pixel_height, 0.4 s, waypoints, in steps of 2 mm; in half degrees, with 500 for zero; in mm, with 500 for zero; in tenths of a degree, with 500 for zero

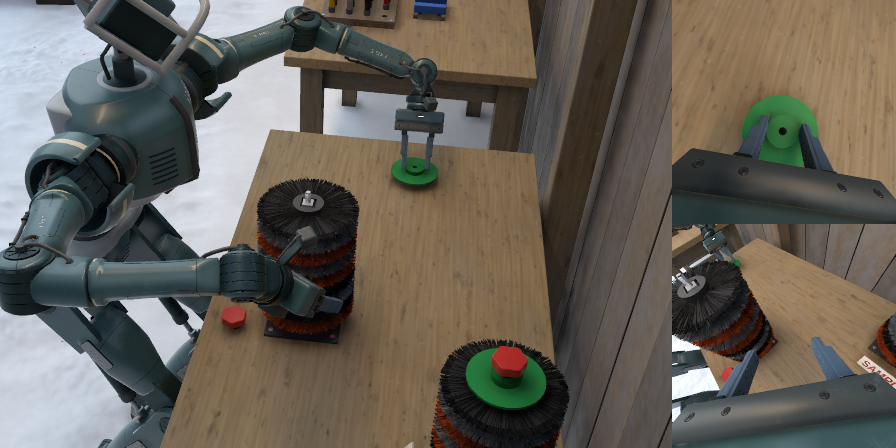R -4 937 1023, 47 67 58, 77 1 -63, 74. L 221 1141 1697, -6 82 -56, -100 -1 9, 43. Base. Camera 1932, 2 62 79, 100 -3 0

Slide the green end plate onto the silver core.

R313292497 L401144449500500500490 B500500500
